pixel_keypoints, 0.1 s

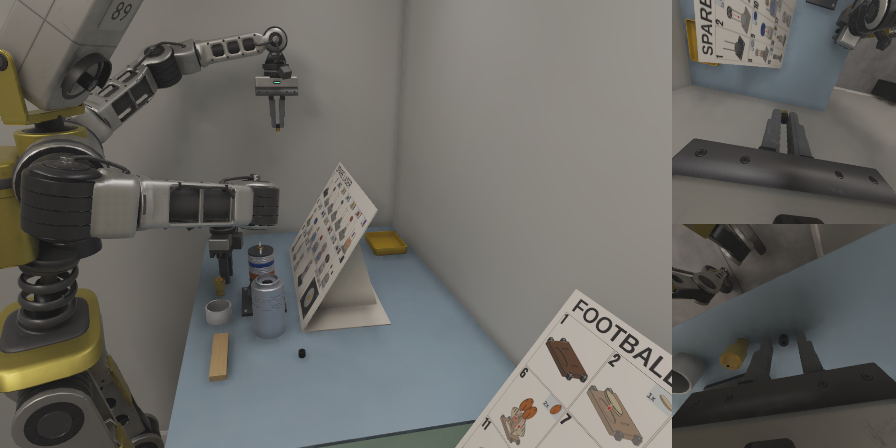R -277 130 1108, -1 94 35, -3 -35 94, 34. L -159 -275 1186, -1 93 35, -98 6 -17, 10. Base. Camera 1397, 1 -93 -35

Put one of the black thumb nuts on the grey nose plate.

R387509499389582500393568500 L440279500438348501445348499 B500500500
